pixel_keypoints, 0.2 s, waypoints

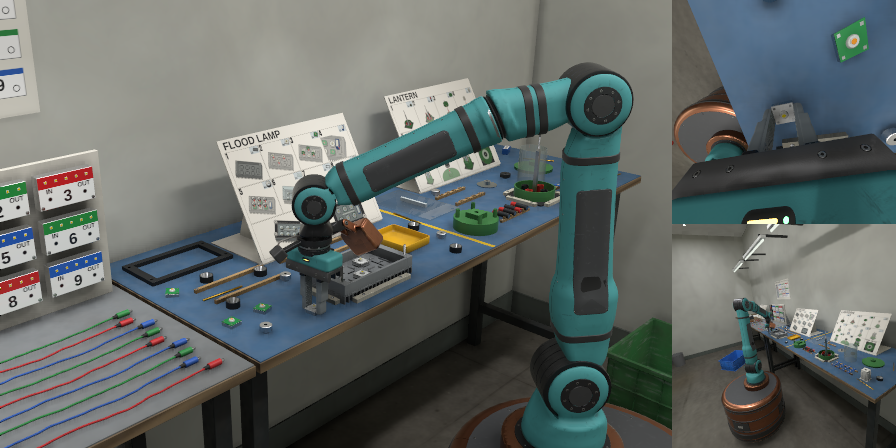R -44 163 1572, -1 94 35, -77 -23 60, 27. Base. Camera 730, 1 -93 -36

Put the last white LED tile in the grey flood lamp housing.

R477516494481601499474597489
